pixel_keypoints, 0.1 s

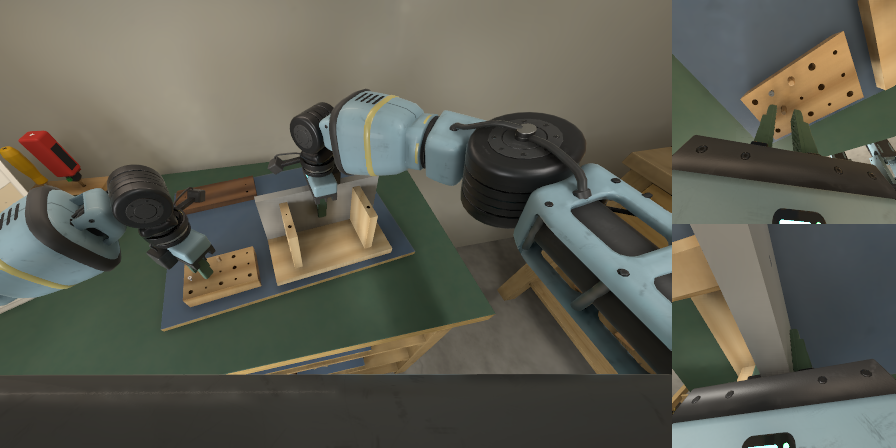R -38 -38 608, -1 64 77, -32 -73 60, 18. L -281 94 521, 0 64 77, 90 34 -28, 22. Base. Head 0 50. Camera 532, 0 -64 -77

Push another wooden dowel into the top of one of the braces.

R481418505485481510482473494 L339519516
